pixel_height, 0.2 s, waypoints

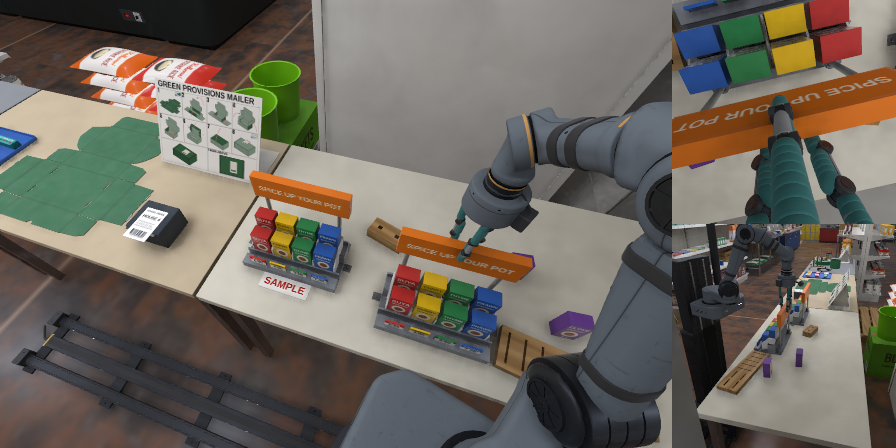R 287 580 360, 0 100 0, -98 0 -21, 35. Base. Camera 816, 0 81 59, 100 0 0

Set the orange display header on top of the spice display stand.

R461247232500500500492 B500500500
